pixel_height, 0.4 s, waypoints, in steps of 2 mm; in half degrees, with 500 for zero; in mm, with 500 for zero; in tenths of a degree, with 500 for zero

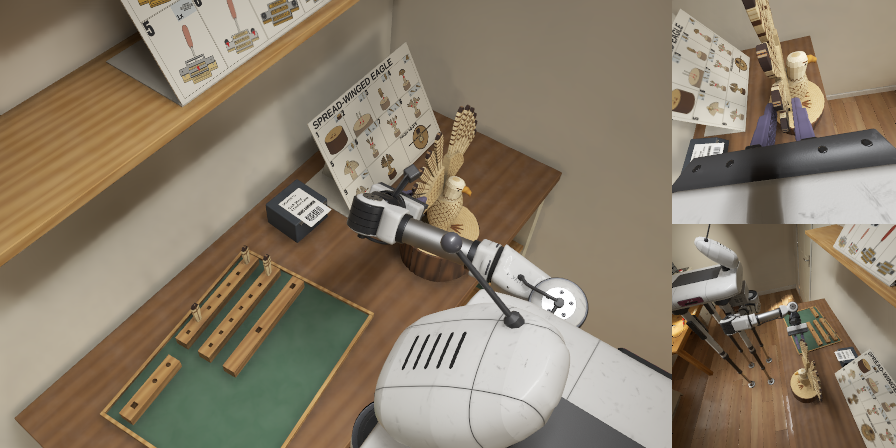R 155 1051 922, 48 57 67, 82 -2 -58, 22. Base. Camera 2209, -1 78 63, 100 1 0

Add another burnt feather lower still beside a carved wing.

R405203586498500502506 B500500500
